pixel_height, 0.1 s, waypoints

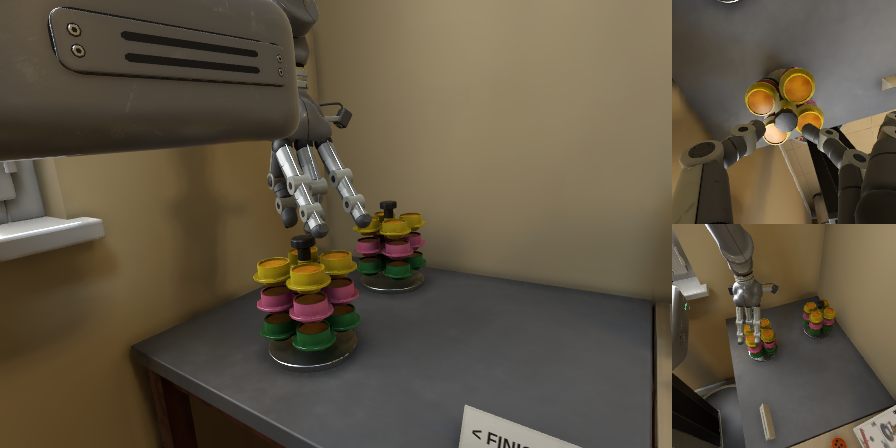R -63 112 577, 0 100 0, 51 1 -86, 47, tips 0 -36 176, 30 123 159, 0 34 178, -30 121 161. Camera 324, -2 22 98, 100 8 0

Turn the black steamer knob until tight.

R299217210500501500501t500499500i500502498m500501500r500503497
